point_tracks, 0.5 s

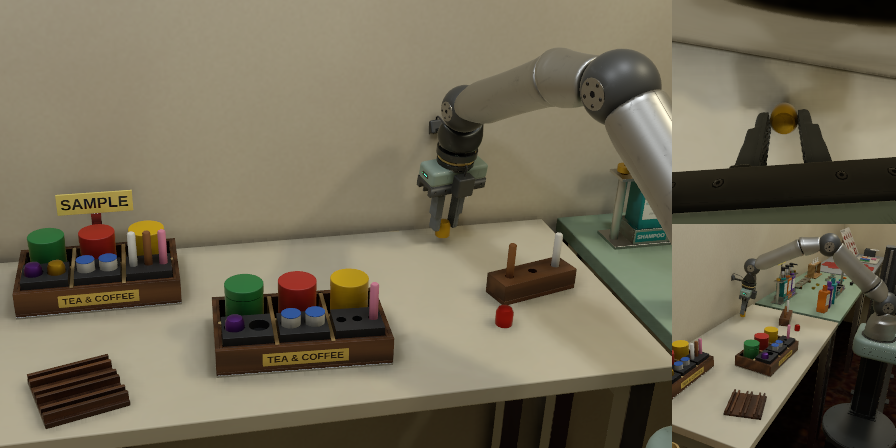R 191 -5 1646, -9 82 56, 90 -18 41, 26. Camera 1573, 2 -90 -44
0: (453.8, 161.8, 1.579)
1: (431.8, 222.5, 1.636)
2: (454.0, 217.9, 1.655)

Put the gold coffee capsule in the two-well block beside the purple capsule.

0: (417.7, 161.2, 1.481)
1: (396.5, 227.5, 1.534)
2: (415.8, 220.6, 1.558)
